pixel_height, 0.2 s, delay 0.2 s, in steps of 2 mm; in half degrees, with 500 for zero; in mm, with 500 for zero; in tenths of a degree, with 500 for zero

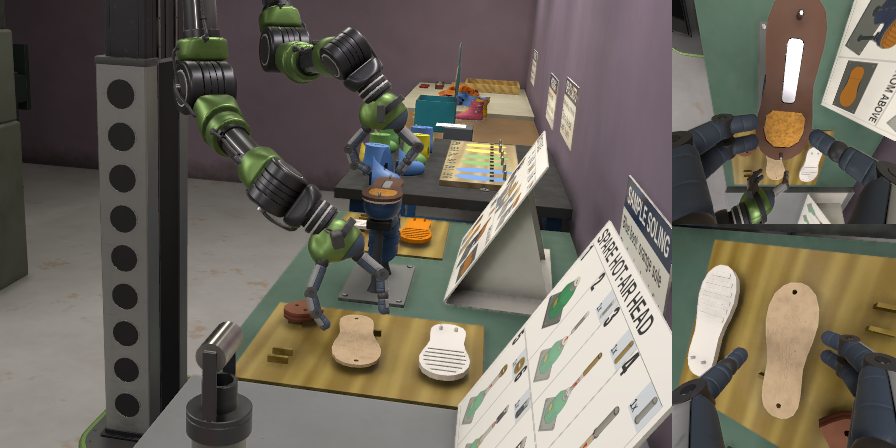R 51 480 1196, 28 89 -37, -95 22 -20, 81, tips 0 -50 146, 12 48 147, -12 48 147. L 105 316 1493, 6 100 -6, 98 -7 -17, 49, tips 0 34 130, 12 -32 132, -12 -32 132. Base. Camera 1305, 1 27 96, 100 -5 0

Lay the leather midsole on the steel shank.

R354320407530501523501t500499500i500500500m500501500 L380162498470509478501t500500500i500500500m500500500 B500500500
